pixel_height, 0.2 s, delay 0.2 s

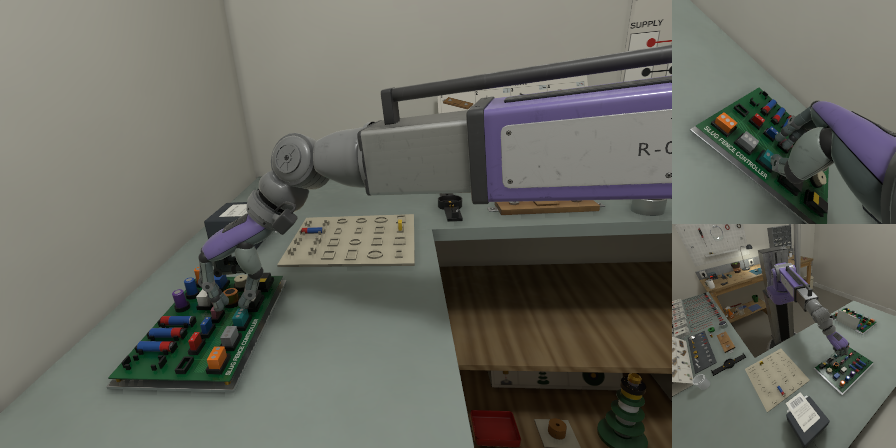R -185 314 513, -9 100 -3, -100 -9 2, 18, tips 15 32 122, 24 66 123, 7 63 123, -9 31 77, -18 32 69. Base. Camera 376, -4 38 93, 99 10 0

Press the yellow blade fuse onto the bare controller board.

R292264063501505497494t501506498i500498500m500497499r500499499l501500500 B500500500
